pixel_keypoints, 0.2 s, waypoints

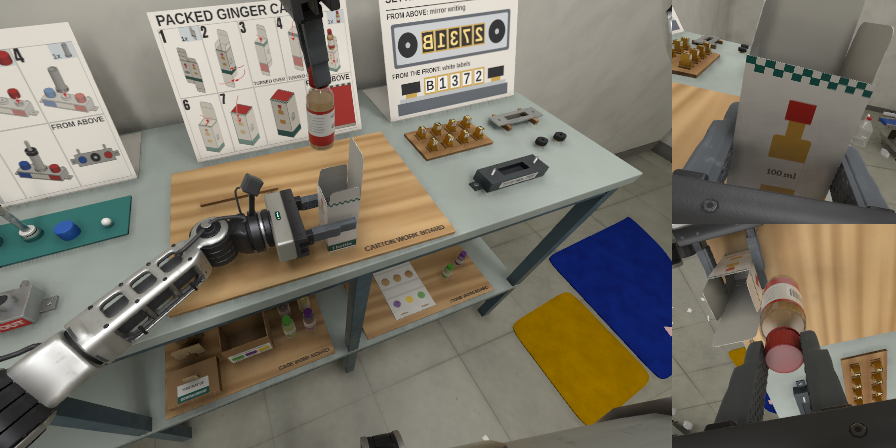R -24 -196 370, 15 58 80, -32 -74 60, 25. L 10 -24 496, 95 -25 20, 32 73 -60, 55. Base. Head -9 51. Camera 453, 0 -63 -78

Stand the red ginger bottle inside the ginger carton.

R466111420492291461487280422 L435504500512499508499458496 B500500500 E500499
